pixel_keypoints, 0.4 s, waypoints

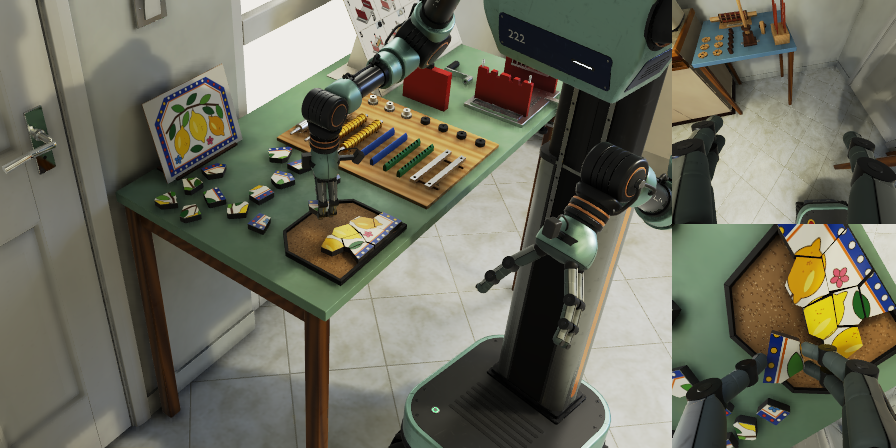R -28 -42 1753, -3 78 63, 21 62 -76, 36, tips 0 -26 145, 12 25 146, -12 28 147. L 271 123 1180, -54 84 6, -62 -44 65, 126, tips 0 75 145, 12 -74 147, -12 -74 147. Base. Camera 1130, 2 -78 -63

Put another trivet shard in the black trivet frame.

R525392515526453511520469518t500511497i500492497m500492498 L731521500 B500499500
